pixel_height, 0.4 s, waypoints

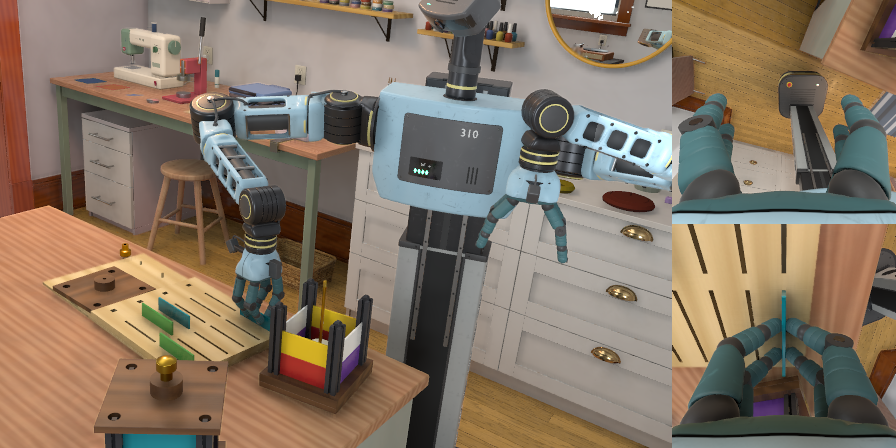R -97 667 1212, 0 100 0, 67 0 74, 1, tips 19 -9 131, 19 9 131, -19 8 132, -19 -9 132. L 347 435 1089, 0 100 0, -96 0 29, 112, tips 19 66 131, 19 -66 131, -19 -66 131, -19 66 131. Base. Camera 712, 3 36 93, 100 -8 0

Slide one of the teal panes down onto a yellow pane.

R257308053500500500499t500519489i500472481m500470480r500529481 L521243277 B500500500
